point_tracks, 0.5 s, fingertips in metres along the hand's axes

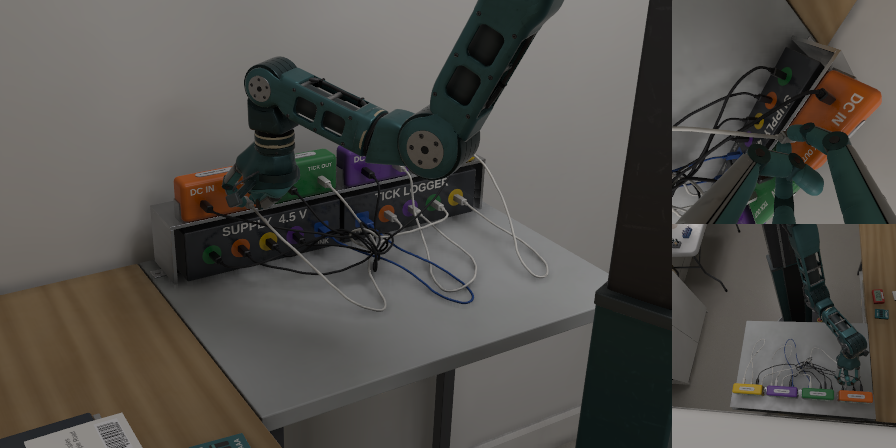R -138 -35 1490, -33 46 82, -39 -86 33, 20, tips 0 29 106, 12 7 152, -10 6 151. Base. Camera 1563, 0 -90 -43
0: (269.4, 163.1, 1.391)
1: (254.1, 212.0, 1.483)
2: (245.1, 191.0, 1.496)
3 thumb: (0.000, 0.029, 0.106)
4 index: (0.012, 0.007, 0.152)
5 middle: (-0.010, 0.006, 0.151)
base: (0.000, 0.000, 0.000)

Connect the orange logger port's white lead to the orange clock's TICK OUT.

0: (266.4, 160.7, 1.398)
1: (249.6, 205.5, 1.493)
2: (244.0, 192.5, 1.501)
4 index: (-0.008, -0.005, 0.138)
5 middle: (0.008, -0.005, 0.138)
